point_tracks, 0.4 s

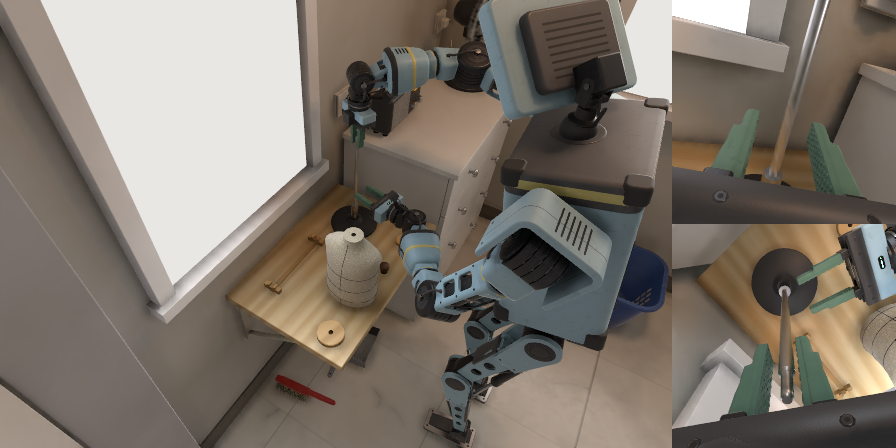R 66 -255 1335, 0 69 72, 52 62 -59, 22. L 93 -103 1438, -71 -50 49, 70 -52 49, 43. Base. Camera 1865, 0 -69 -72
0: (358.0, 105.6, 1.249)
1: (352.7, 136.9, 1.347)
2: (360.1, 143.7, 1.323)
10: (391.1, 209.5, 1.379)
11: (369.3, 187.3, 1.453)
12: (356.6, 196.6, 1.422)
base: (0.000, 0.000, 0.000)

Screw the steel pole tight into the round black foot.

0: (357.8, 104.2, 1.247)
1: (349.8, 137.7, 1.337)
2: (362.8, 140.3, 1.328)
10: (397.4, 207.9, 1.288)
11: (372.1, 184.6, 1.360)
12: (358.3, 197.5, 1.326)
